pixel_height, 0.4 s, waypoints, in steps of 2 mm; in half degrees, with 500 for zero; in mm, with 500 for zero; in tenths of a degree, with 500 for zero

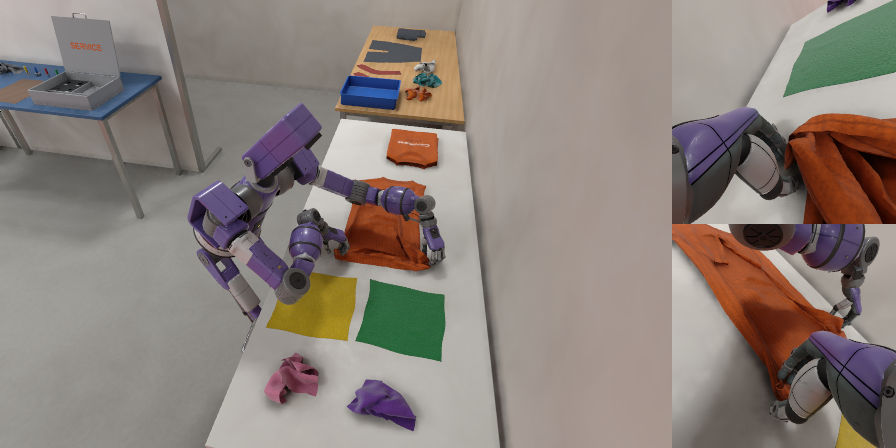R 16 1127 1136, 0 100 0, 97 0 24, 32, tips 15 23 124, 21 70 125, 4 70 125, -13 71 121. L 395 1139 1105, 0 100 0, -41 1 91, 30, tips 15 -24 124, 21 -69 125, 4 -69 126, -13 -70 121. Base. Camera 1956, 1 66 75, 100 -2 0

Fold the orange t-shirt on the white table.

R334249414500500500490t500505500i500495500m500495500r500495500 L428257409500500500491t500496500i500504500m500506499r500505500 B500500500
